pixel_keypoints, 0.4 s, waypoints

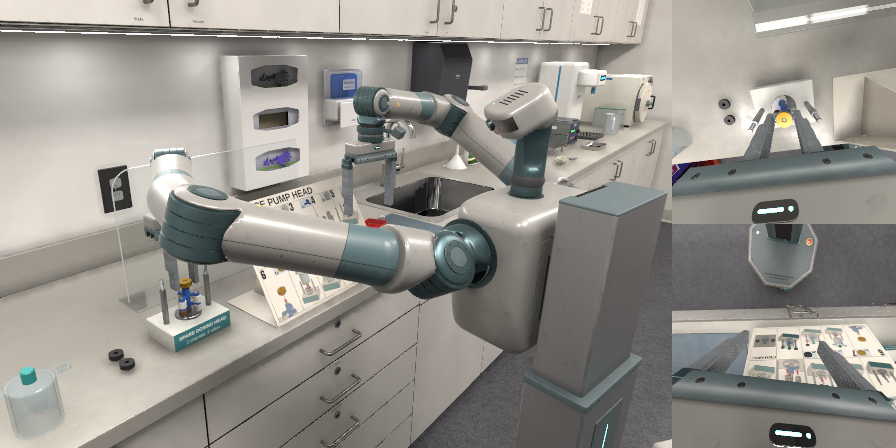R 85 -48 1265, 0 94 34, -78 21 -59, 128. L -335 125 1092, 0 94 34, 66 -25 71, 37. Base. Camera 615, 0 -94 -34

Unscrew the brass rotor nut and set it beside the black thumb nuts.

R533402500552463500510479500 L343506500357577495340587505
